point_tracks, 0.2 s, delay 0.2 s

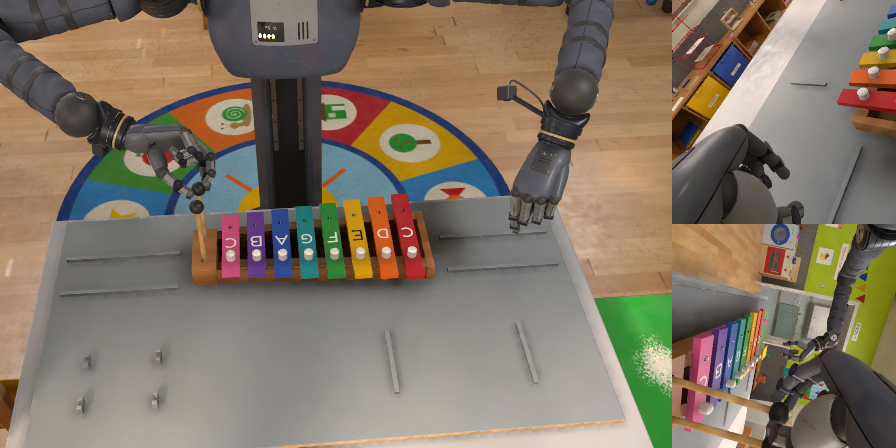R -231 -62 1369, 55 82 -15, 81 -47 34, 17, tips 15 31 124, 24 63 125, 6 63 125, -10 40 65, -21 39 59. L 306 -10 1376, -1 70 71, 49 -62 62, 14, tips 15 -27 124, 15 -68 126, 6 -43 74, -10 -40 66, -22 -39 59. Camera 1104, 1 -71 -71
0: (157.7, 126.8, 1.388)
1: (185.3, 190.5, 1.363)
2: (204.6, 180.4, 1.376)
3: (0.015, 0.031, 0.124)
4: (0.024, 0.063, 0.125)
5: (0.006, 0.063, 0.125)
6: (-0.010, 0.040, 0.065)
7: (-0.021, 0.039, 0.059)
10: (532.6, 162.2, 1.291)
11: (523.4, 210.7, 1.387)
12: (516.2, 223.3, 1.366)
13: (0.015, -0.027, 0.124)
14: (0.015, -0.068, 0.126)
15: (0.006, -0.043, 0.074)
16: (-0.010, -0.040, 0.066)
17: (-0.022, -0.039, 0.059)

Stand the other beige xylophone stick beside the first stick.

0: (156.7, 124.3, 1.395)
1: (188.1, 184.4, 1.367)
2: (199.5, 178.5, 1.375)
3: (0.015, 0.039, 0.122)
4: (0.023, 0.059, 0.124)
5: (0.006, 0.059, 0.123)
6: (-0.010, 0.040, 0.061)
7: (-0.021, 0.040, 0.055)
10: (532.8, 162.3, 1.291)
11: (523.6, 210.8, 1.387)
12: (516.4, 223.4, 1.366)
17: (-0.021, -0.039, 0.059)
